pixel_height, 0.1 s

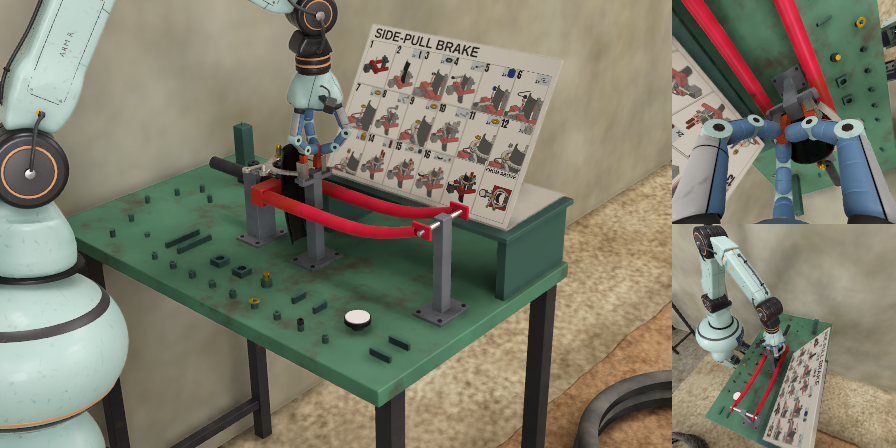R -53 622 1584, 0 100 0, -98 0 21, 8, tips 0 -13 133, 9 5 130, -12 6 132. Base. Camera 826, -1 43 90, 100 3 0

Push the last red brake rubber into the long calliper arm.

R317154200502500499492t500515488i482490484m521488481
